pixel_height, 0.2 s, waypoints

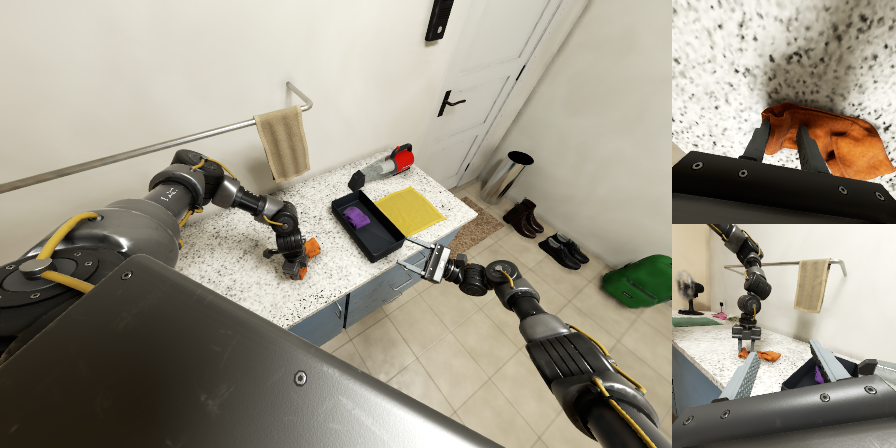R 216 601 364, -90 -9 42, 42 -38 82, 70. L -141 771 377, -1 100 0, 21 0 98, 36. Base. Head 25 52. Camera 1040, 0 79 62, 100 0 0

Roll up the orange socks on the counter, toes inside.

R404250439501500500500 L298270267500500500492 B500500500 E499500
